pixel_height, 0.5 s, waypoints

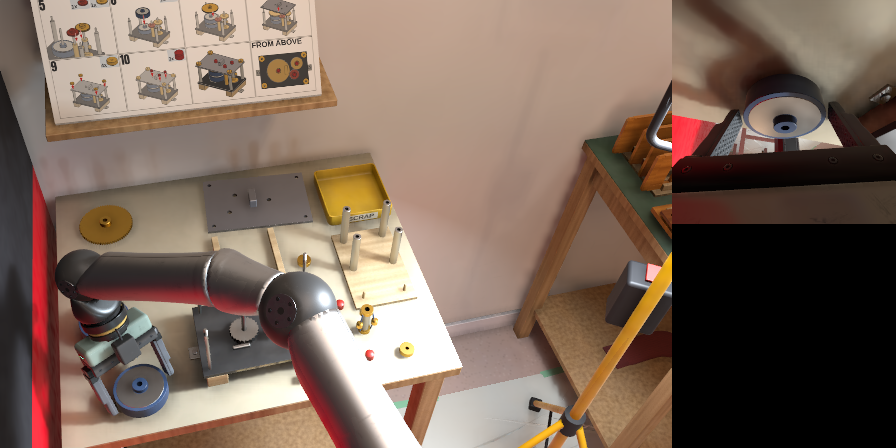R -254 1078 593, 30 90 -31, 71 0 70, 97. Base. Camera 1100, 5 74 67, 100 -6 0

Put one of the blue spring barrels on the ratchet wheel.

R139387019500500500460
